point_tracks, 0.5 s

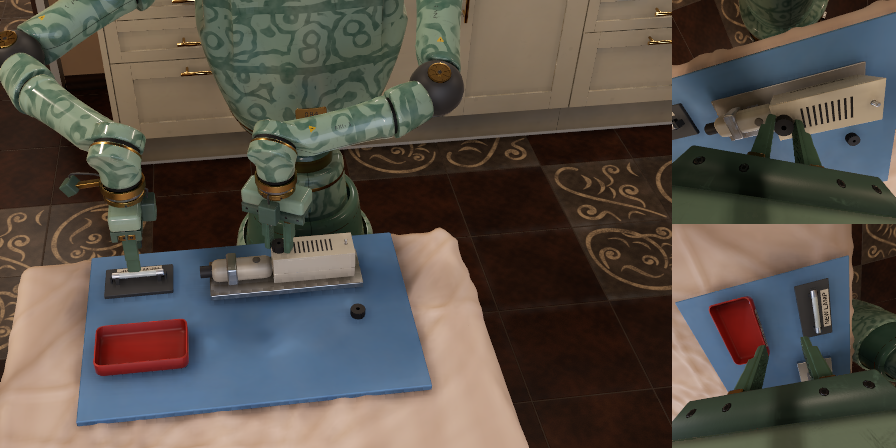R -331 48 1535, -1 76 65, -13 -64 76, 46. L -99 32 1632, -1 76 65, 94 23 -25, 25. Base. Camera 1949, 0 -76 -65
0: (123.5, 194.9, 1.457)
1: (132.6, 265.9, 1.510)
2: (134.0, 239.0, 1.560)
10: (275.5, 187.8, 1.554)
11: (289.9, 244.6, 1.626)
12: (266.2, 238.7, 1.638)
base: (0.000, 0.000, 0.000)

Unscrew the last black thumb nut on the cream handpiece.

0: (123.5, 195.1, 1.457)
1: (132.6, 266.1, 1.509)
2: (134.0, 239.2, 1.560)
10: (275.0, 187.6, 1.553)
11: (285.1, 237.1, 1.640)
12: (270.4, 245.9, 1.623)
